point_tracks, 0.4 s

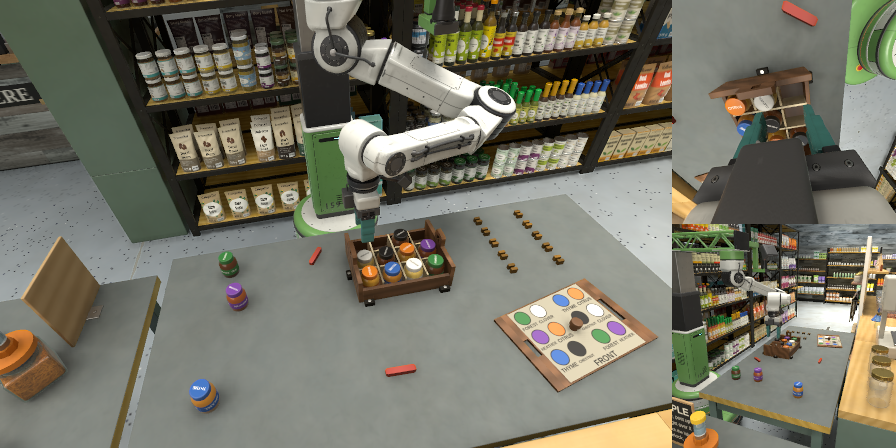R 67 10 843, 7 75 66, -17 -64 75, 54. Base. Camera 689, -7 -75 -66
0: (362.6, 185.4, 0.764)
1: (367.1, 237.7, 0.815)
2: (360.0, 217.2, 0.870)
base: (0.000, 0.000, 0.000)

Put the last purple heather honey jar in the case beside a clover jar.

0: (317.8, 198.4, 0.742)
1: (325.2, 251.3, 0.793)
2: (320.7, 229.5, 0.849)
